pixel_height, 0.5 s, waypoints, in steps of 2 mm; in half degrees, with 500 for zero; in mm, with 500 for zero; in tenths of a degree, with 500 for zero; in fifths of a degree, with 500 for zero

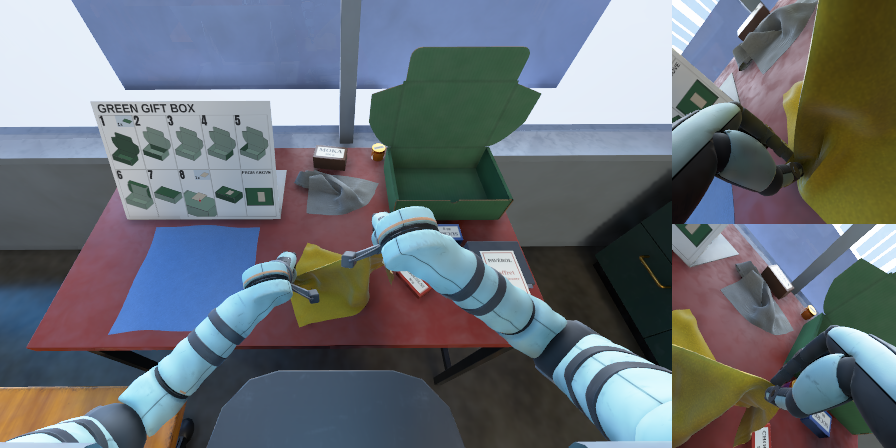R 81 497 303, 0 100 0, 0 0 100, 0, tips 13 33 103, 14 46 104, 6 38 52. L -104 651 311, 1 100 1, 1 1 -100, 0, tips 13 -33 103, 14 -46 104, 6 -38 52. Base. Head 0 52. Camera 1464, 0 81 58, 100 0 0

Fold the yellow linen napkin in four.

R377246483t501507498i501495498m500500500 L289271421501500500500t500494498i500505498 B500500500
